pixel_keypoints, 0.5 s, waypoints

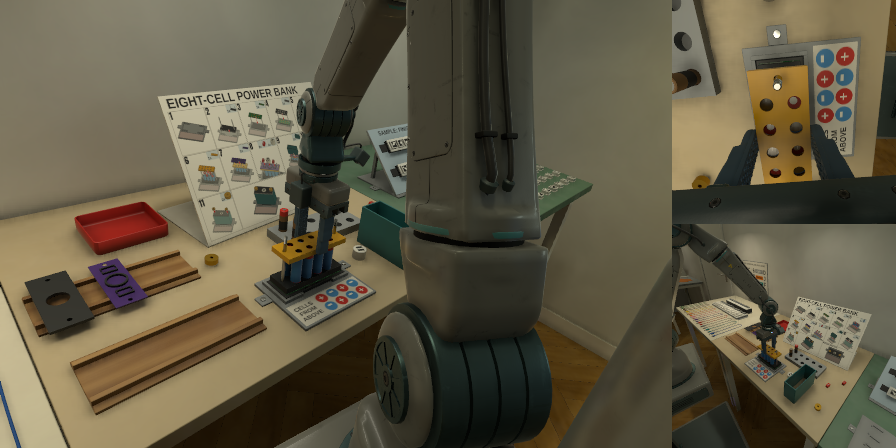R -44 27 751, -12 87 47, 68 42 -60, 49. Camera 1282, 12 -87 -48

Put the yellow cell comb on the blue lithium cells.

R481431503460511507489540499
